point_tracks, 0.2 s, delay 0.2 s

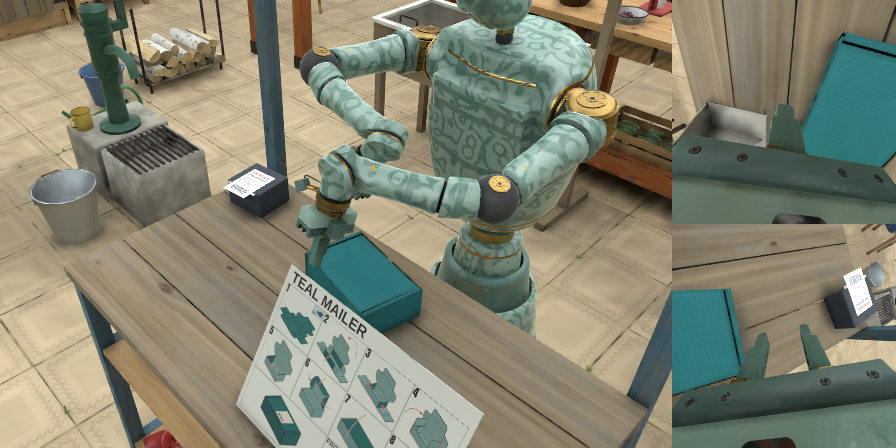R -12 -59 1443, -56 54 62, -49 -82 27, 40. L -41 73 1310, -25 85 46, 80 -9 59, 0. Base. Camera 1001, -1 -80 -61
0: (360.9, 165.0, 1.369)
1: (336.2, 207.8, 1.435)
2: (323.1, 186.1, 1.452)
10: (329.3, 208.3, 1.254)
11: (318.9, 258.0, 1.316)
12: (311.0, 259.2, 1.304)
base: (0.000, 0.000, 0.000)

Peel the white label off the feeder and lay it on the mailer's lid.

0: (329.4, 171.1, 1.420)
1: (293.6, 193.3, 1.498)
2: (285.4, 169.0, 1.488)
10: (343.6, 186.6, 1.258)
11: (333.9, 236.1, 1.323)
12: (326.7, 238.1, 1.310)
